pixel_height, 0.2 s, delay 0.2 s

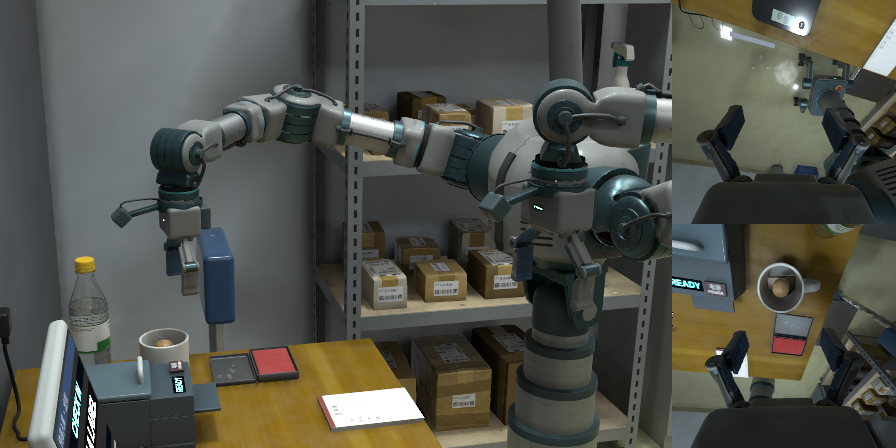R -248 509 1388, -1 100 0, -40 0 92, 89. L 256 384 1014, 0 100 0, -45 0 89, 96. Base. Camera 694, 0 28 96, 100 0 0

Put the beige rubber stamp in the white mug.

R200273194500500499507 L548292310500500500500 B500500500
